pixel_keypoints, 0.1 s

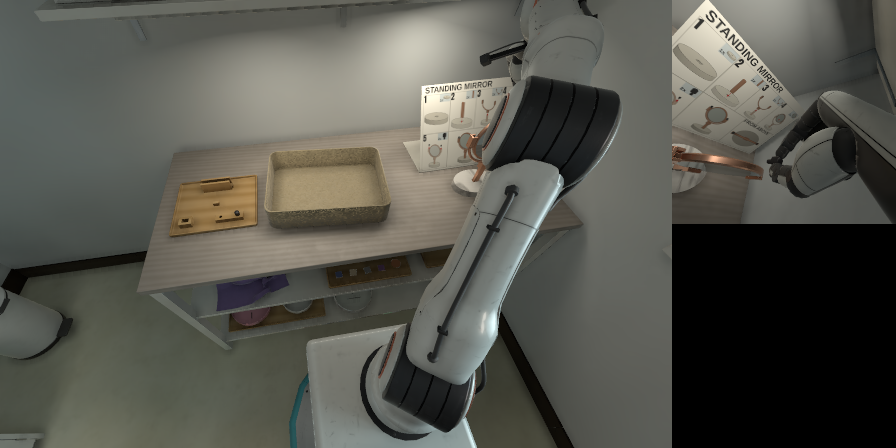R 522 -357 779, 46 57 68, 15 -80 58, 2, tips 21 49 176, 23 80 178, 9 64 89, -14 61 79, -31 60 72. Base. Camera 1526, 0 -60 -80

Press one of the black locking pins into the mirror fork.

R696260527696321529694316522t503516495i502485494m500500500r500500500l501500501 B500500500
